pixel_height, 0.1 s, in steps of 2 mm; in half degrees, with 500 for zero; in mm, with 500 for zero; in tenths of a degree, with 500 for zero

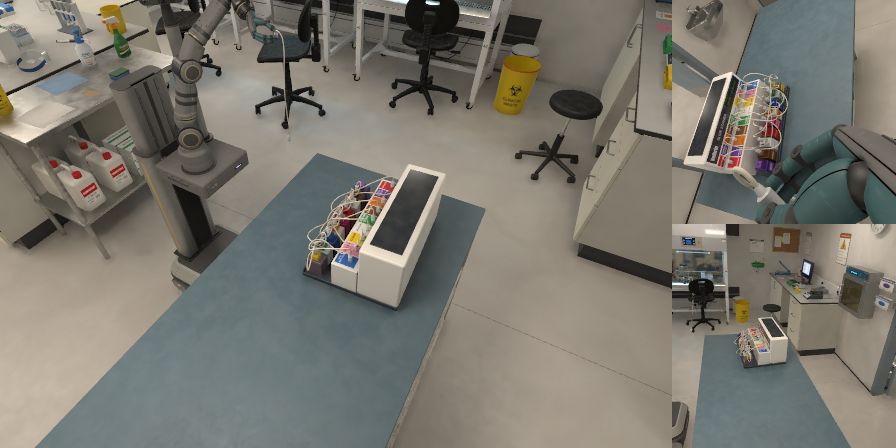R -221 569 1466, 95 29 -10, -27 62 -74, 8, tips 13 28 104, 20 49 105, 5 49 105. Base. Camera 1977, -1 72 69, 100 1 0

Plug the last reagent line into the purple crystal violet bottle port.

R273034704500500500492t501516494i499492497m500493497 B499503501
